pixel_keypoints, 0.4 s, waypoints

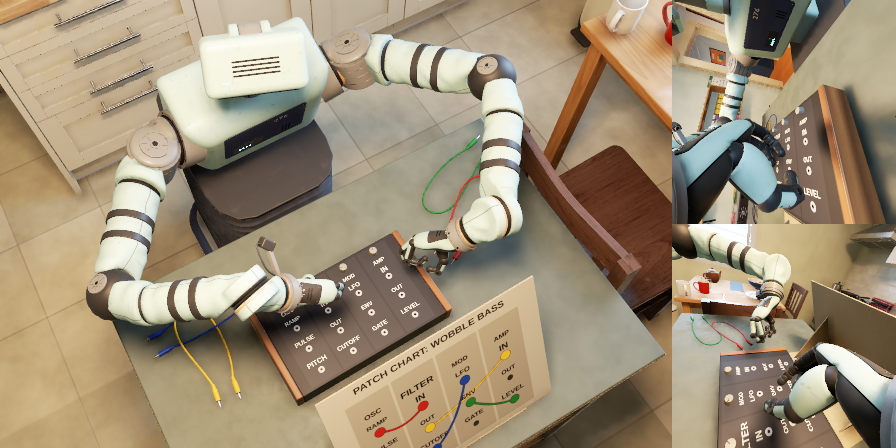R -17 107 1337, 12 -5 99, 97 19 -11, 12, tips 12 22 105, 13 57 105, 5 36 62. L 159 88 1414, -17 78 60, 95 30 -11, 12, tips 14 -22 90, 15 -57 92, 5 -36 63. Base. Camera 1414, -2 -45 -89

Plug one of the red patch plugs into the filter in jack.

R480600500479583500499589499t500500500i500500500m500500500 L611482548608530567597521569t500499499i500500499m500500500 B500500500
